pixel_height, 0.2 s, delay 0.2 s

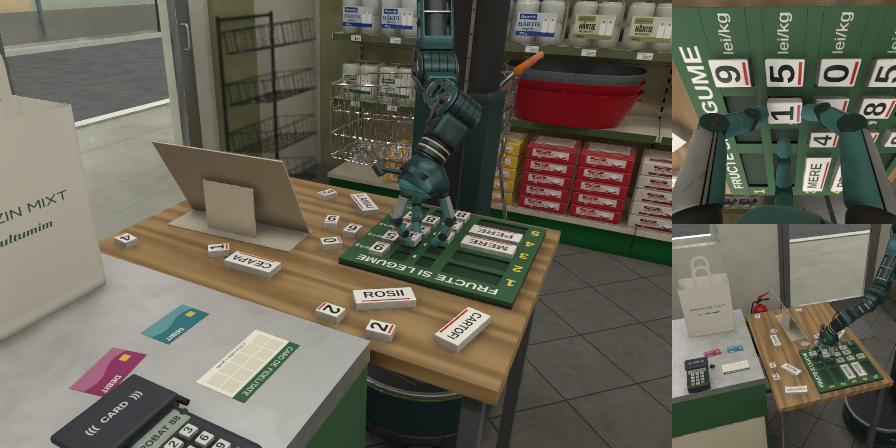R 163 463 950, 0 100 0, 86 0 51, 45, tips 0 -29 152, 27 16 153, -28 16 153. Base. Camera 500, 0 42 91, 100 0 0

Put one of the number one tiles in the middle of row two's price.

R418238029500501500485t500503499i495497498m500500500 B500500500
